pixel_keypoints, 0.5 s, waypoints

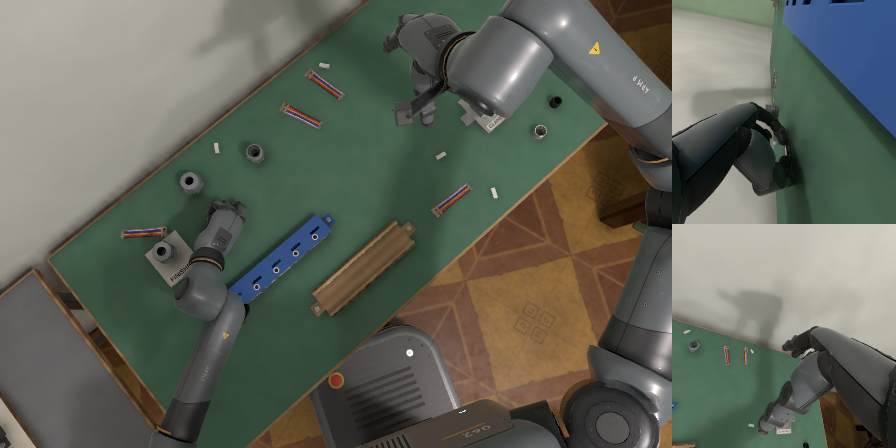R 103 -196 690, 0 20 98, -32 -93 19, 96, tips 17 -13 122, 29 106 124, 6 107 125, -18 107 121. L -249 -23 1072, -43 -42 80, -66 75 4, 7, tips 17 -28 108, 25 -60 110, 6 -44 67, -13 -41 59. Camera 1057, -1 -18 -98

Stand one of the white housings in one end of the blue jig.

R555255675545391604533307648 L394522465376487468383477469t500496498i500505497m500499498r500500500
